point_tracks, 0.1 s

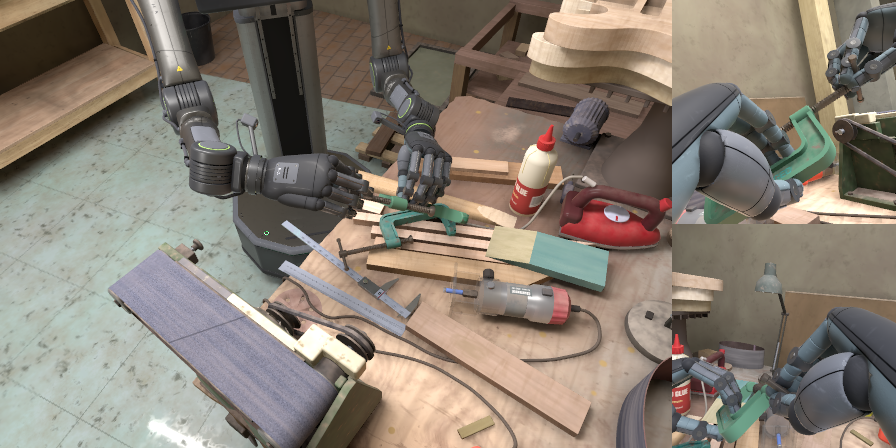R 37 -65 785, 74 22 64, 66 -3 -75, 0, tips 18 50 146, 26 59 149, 4 73 149, -15 61 144, -33 67 129. L 137 -50 885, -27 96 -10, -22 4 97, 20, tips 18 -38 148, 25 -76 149, 5 -75 149, -15 -74 145, -33 -73 129. Camera 1495, -7 -66 -75
0: (302.4, 165.5, 0.708)
1: (352.0, 186.8, 0.792)
2: (359.9, 185.7, 0.777)
3: (0.018, 0.050, 0.146)
4: (0.026, 0.059, 0.149)
5: (0.004, 0.073, 0.149)
6: (-0.015, 0.061, 0.144)
7: (-0.033, 0.067, 0.129)
10: (419.3, 140.9, 0.897)
11: (400.4, 198.7, 0.904)
12: (407.8, 196.8, 0.865)
13: (0.018, -0.038, 0.148)
14: (0.025, -0.076, 0.149)
15: (0.005, -0.075, 0.149)
16: (-0.015, -0.074, 0.145)
17: (-0.033, -0.073, 0.129)

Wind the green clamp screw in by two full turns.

0: (300.1, 176.4, 0.704)
1: (353.3, 183.8, 0.787)
2: (360.2, 187.2, 0.772)
3: (0.021, 0.076, 0.135)
4: (0.023, 0.043, 0.142)
5: (0.006, 0.064, 0.145)
6: (-0.015, 0.061, 0.145)
7: (-0.032, 0.067, 0.129)
10: (419.4, 140.1, 0.897)
11: (402.0, 197.5, 0.896)
12: (406.6, 196.2, 0.872)
13: (0.020, -0.069, 0.136)
14: (0.024, -0.060, 0.143)
15: (0.005, -0.069, 0.147)
16: (-0.014, -0.072, 0.144)
